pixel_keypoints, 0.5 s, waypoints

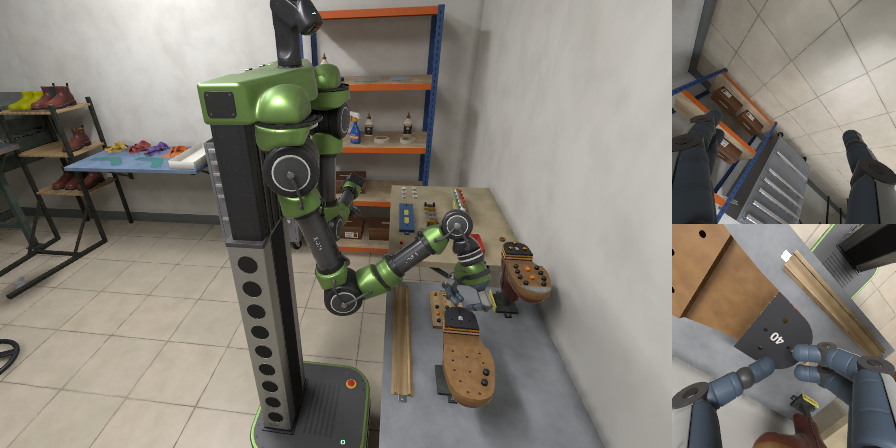R 339 220 955, -1 85 53, -61 -42 67, 17, tips 0 -17 129, 12 17 130, -12 17 131. L 49 -20 1738, 9 54 84, -78 56 -28, 126, tips 0 75 145, 12 -74 147, -12 -74 147. Base. Camera 1703, -3 -88 -48

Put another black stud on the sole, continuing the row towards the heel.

R622539640621593629608582631t500500500i500500500m500500500 L507471500497505500520480500 B500500500
